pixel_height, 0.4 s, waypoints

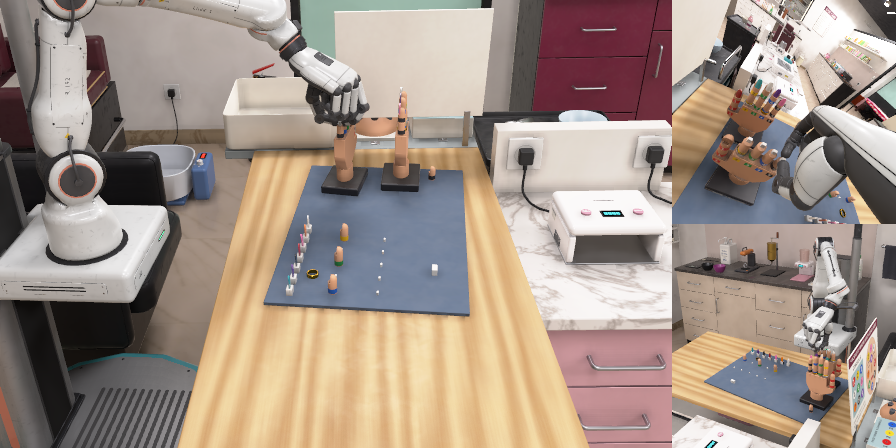R -6 650 1556, 7 100 0, 94 -7 -33, 0, tips 24 52 154, 26 79 156, 9 64 89, -14 61 80, -32 59 72. Base. Camera 823, -1 50 87, 100 2 0

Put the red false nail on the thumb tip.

R339126172500500500508t500494500i499508500m499498514r500496509l501497508 B500500500
